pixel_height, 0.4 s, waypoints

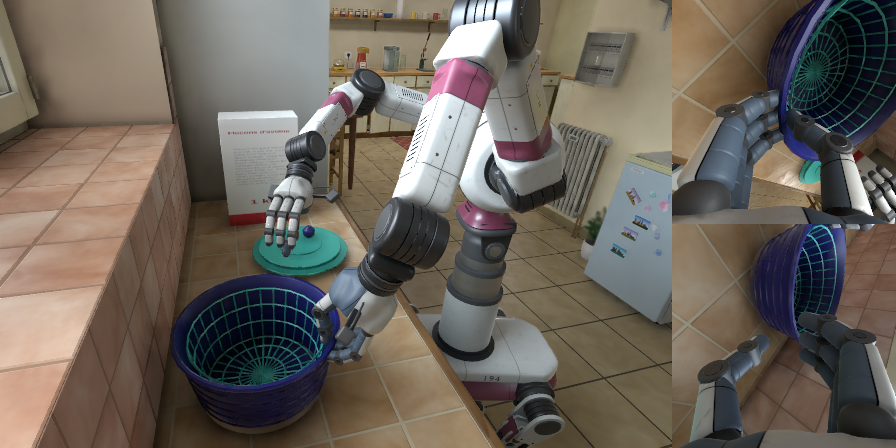R -96 399 676, -14 62 -77, -11 -79 -61, 32, tips 0 -26 145, 23 24 146, 0 24 146, -23 24 146. L 6 432 445, -38 91 18, -82 -42 39, 0, tips 0 9 145, 23 -6 146, 0 -8 147, -23 -1 145. Camera 567, 1 46 89, 100 -2 0

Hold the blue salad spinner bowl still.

R283243168500500500501t500500500i500500500m500500500r500500500 L326326135501508500500t500481490i500513494m500513495r500503498
